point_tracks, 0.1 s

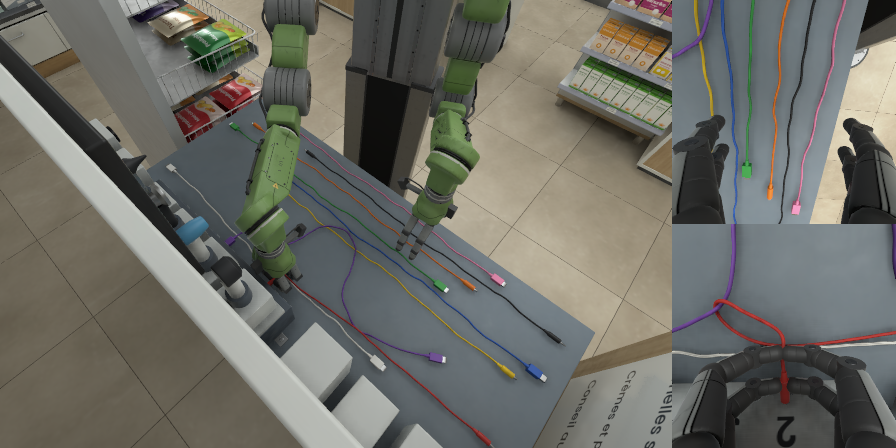R -133 124 855, -1 52 85, 73 59 -35, 0, tips 19 -7 131, 18 5 131, -18 10 130, -18 -10 130. L 211 13 875, -1 52 86, 62 -67 41, 126, tips 18 74 147, 18 -74 147, -18 -74 147, -18 74 147. Base. Camera 821, 1 -52 -85
0: (271.8, 252.4, 0.753)
1: (276.2, 272.5, 0.858)
2: (281.9, 277.8, 0.851)
3: (0.019, -0.007, 0.131)
4: (0.018, 0.005, 0.131)
5: (-0.018, 0.010, 0.130)
6: (-0.018, -0.010, 0.130)
10: (433.6, 200.2, 0.772)
11: (436.9, 208.9, 0.905)
12: (405.4, 249.4, 0.845)
13: (0.018, 0.074, 0.147)
14: (0.018, -0.074, 0.147)
15: (-0.018, -0.074, 0.147)
16: (-0.018, 0.074, 0.147)
base: (0.000, 0.000, 0.000)

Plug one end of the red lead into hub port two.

0: (271.8, 252.2, 0.753)
1: (276.2, 272.3, 0.859)
2: (281.9, 277.7, 0.851)
3: (0.018, -0.005, 0.126)
4: (0.018, 0.001, 0.124)
5: (-0.018, 0.003, 0.125)
6: (-0.018, -0.003, 0.125)
10: (433.5, 200.2, 0.772)
11: (436.8, 208.9, 0.905)
12: (405.3, 249.4, 0.845)
